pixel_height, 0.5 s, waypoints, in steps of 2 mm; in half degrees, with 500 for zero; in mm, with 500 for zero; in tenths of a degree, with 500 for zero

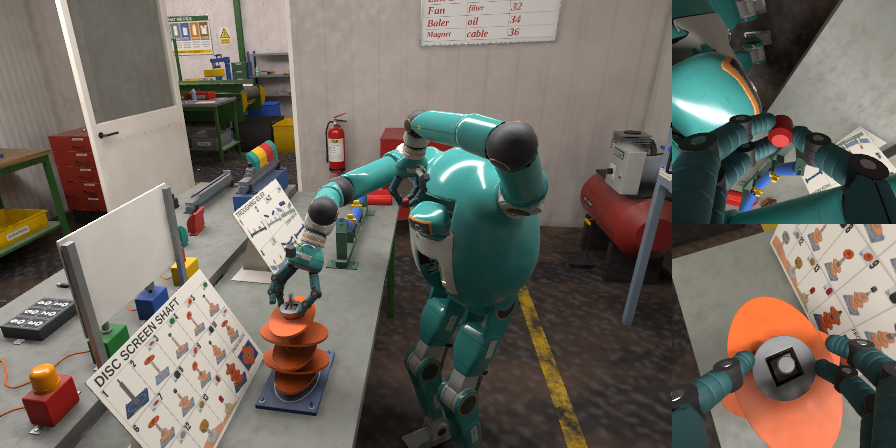R -127 571 894, -36 82 -46, -84 -7 53, 55, tips 0 -34 146, 12 43 147, -12 33 147. L 180 422 1181, -9 96 28, -95 0 -30, 11, tips 0 14 145, 12 -15 146, -12 -13 146. Base. Camera 1580, -1 38 92, 100 4 0

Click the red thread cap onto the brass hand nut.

R289297513500500500508t500495500i500505500m500505500 L404199579500500500489t500486495i500512496m500511496 B500500500
